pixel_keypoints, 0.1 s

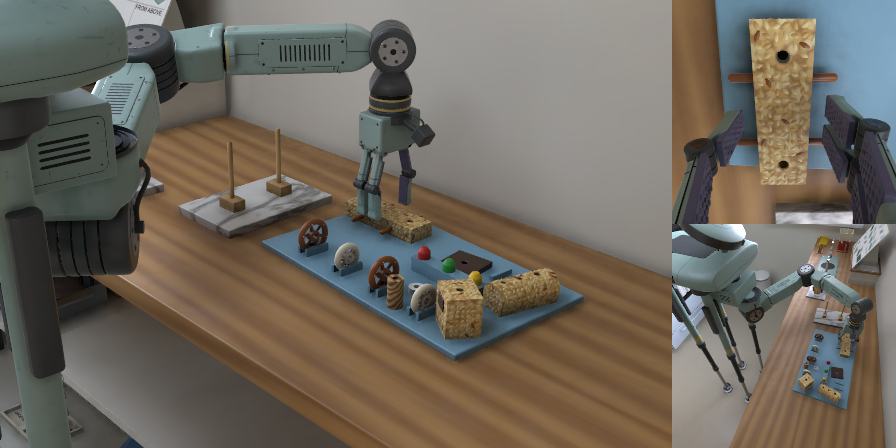R 81 -37 1504, -1 91 40, -75 26 -61, 66. Base. Camera 632, 1 -91 -41

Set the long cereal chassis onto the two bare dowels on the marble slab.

R552358501569457501530477501
